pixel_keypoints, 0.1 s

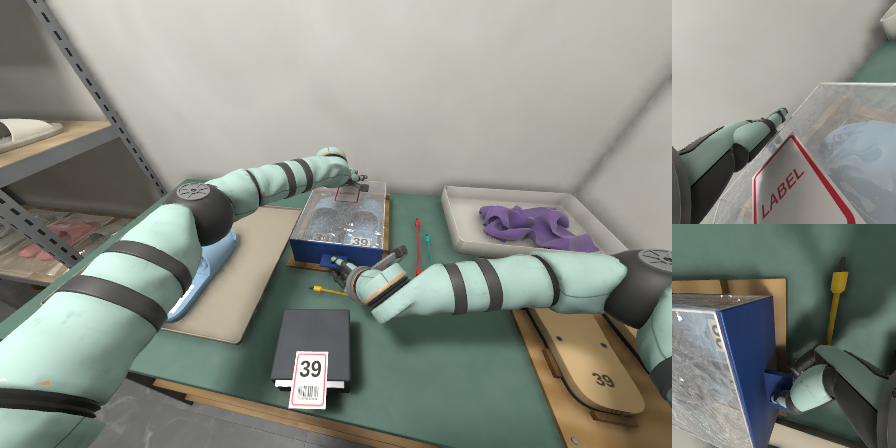R -3 88 518, -55 -49 67, 5 79 62, 0, tips 11 32 104, 17 44 105, 3 45 105. L 43 -99 703, 10 59 80, -25 79 -56, 0, tips 54 -81 67, 20 -75 89, 4 -74 94. Base. Head 11 30. Camera 1300, -4 -74 -67

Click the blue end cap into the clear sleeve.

R531606510499547509499555509t508536478i498475485m501488494 L510406497512456498513449498i499519494m500508498 B500500500
